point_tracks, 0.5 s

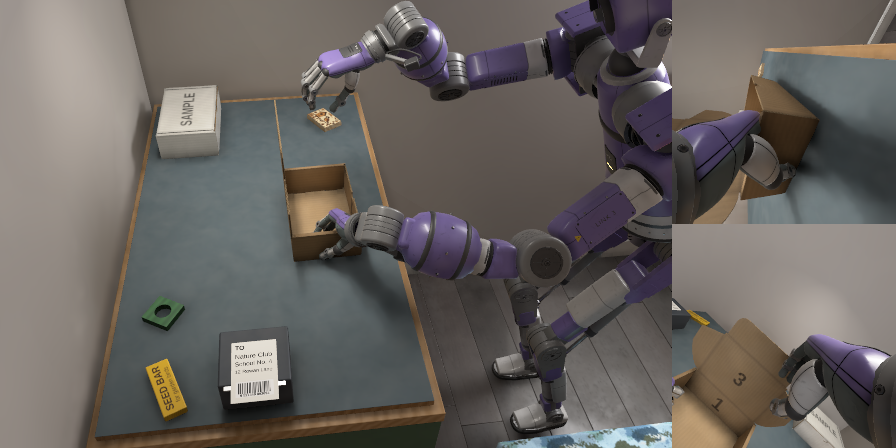R -26 -244 1192, -39 70 60, -87 -6 -49, 34, tips 15 22 124, 21 71 125, 4 72 125, -12 72 122. L -27 55 1240, -61 58 54, 3 70 -72, 3, tips 18 -35 123, 21 -53 125, 7 -53 125, -12 -52 122. Base. Camera 1796, 0 -72 -69
0: (345.8, 51.6, 1.120)
1: (334.0, 105.2, 1.206)
2: (310.5, 101.0, 1.179)
3: (0.015, 0.022, 0.124)
4: (0.021, 0.071, 0.125)
5: (0.004, 0.072, 0.125)
6: (-0.012, 0.072, 0.122)
10: (358.0, 215.7, 1.175)
11: (322.3, 253.0, 1.232)
12: (322.1, 245.2, 1.248)
13: (0.018, -0.035, 0.123)
14: (0.021, -0.053, 0.125)
15: (0.007, -0.053, 0.125)
16: (-0.012, -0.052, 0.122)
base: (0.000, 0.000, 0.000)

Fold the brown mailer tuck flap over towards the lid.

0: (342.1, 41.7, 1.101)
1: (333.8, 98.8, 1.183)
2: (308.3, 92.4, 1.165)
4: (0.021, 0.070, 0.125)
10: (357.7, 218.5, 1.181)
11: (322.3, 255.3, 1.237)
12: (322.1, 248.5, 1.252)
13: (0.019, -0.072, 0.103)
14: (0.019, -0.029, 0.113)
15: (0.005, -0.041, 0.119)
16: (-0.012, -0.048, 0.120)
